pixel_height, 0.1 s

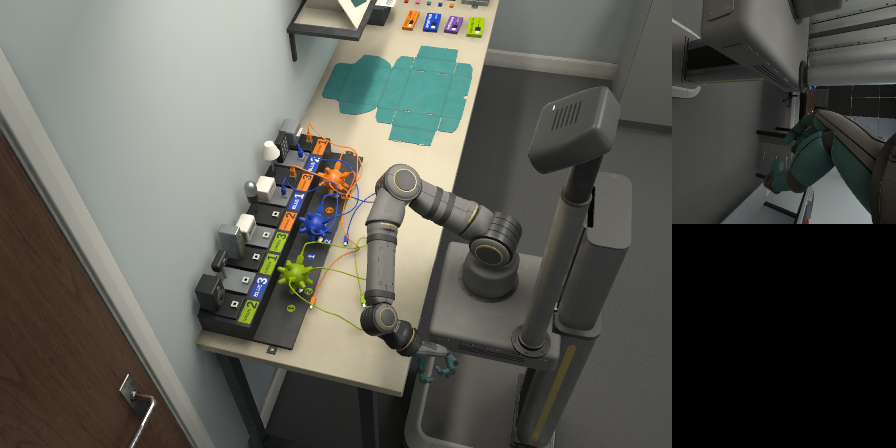R 140 1384 686, 17 80 -58, 96 0 29, 16, tips 14 19 90, 14 59 91, 5 37 63. Base. Camera 1491, -5 77 64, 100 7 0

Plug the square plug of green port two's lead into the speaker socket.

R439380107500500500499t500500501i500501502m500500500 B500500500
